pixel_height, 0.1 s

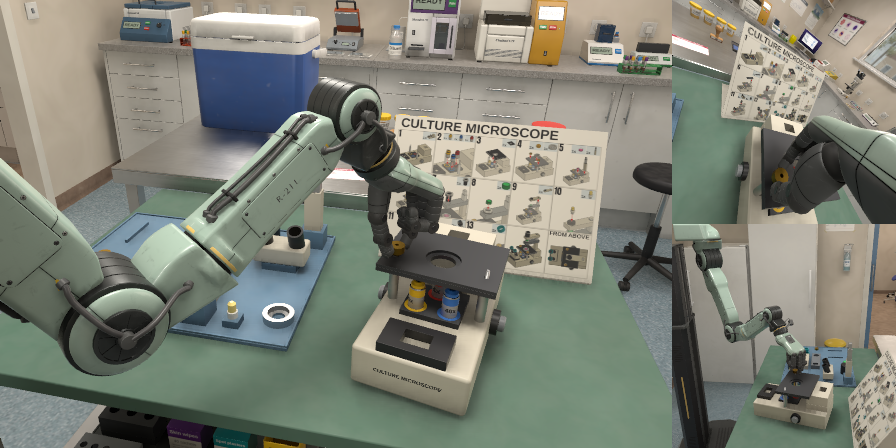R 105 391 714, 2 100 1, 81 -2 59, 9, tips 19 36 148, 22 74 150, 8 53 84, -13 49 75. Camera 561, 1 45 89, 100 -3 0

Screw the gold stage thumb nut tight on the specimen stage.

R397241171500500500503t503497500i499503500m500500500r500500500
